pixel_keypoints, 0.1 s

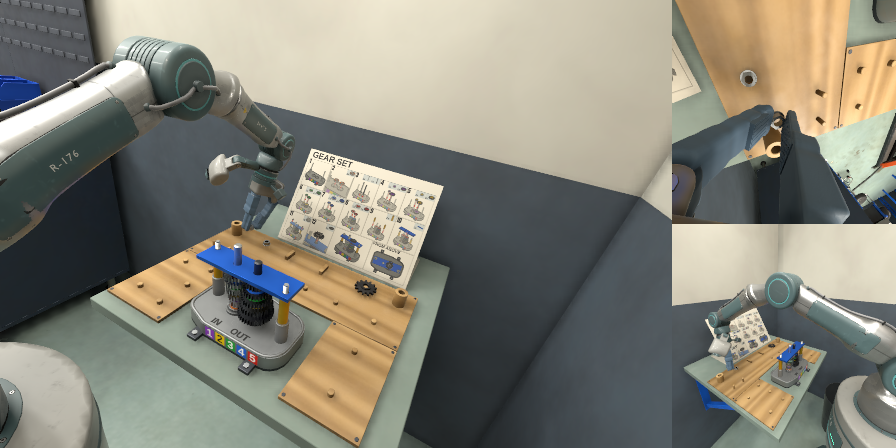R -254 4 893, -38 89 25, -70 -11 -70, 15. Base. Camera 503, 16 -88 -45

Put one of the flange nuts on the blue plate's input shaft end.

R423430443413490441404489447
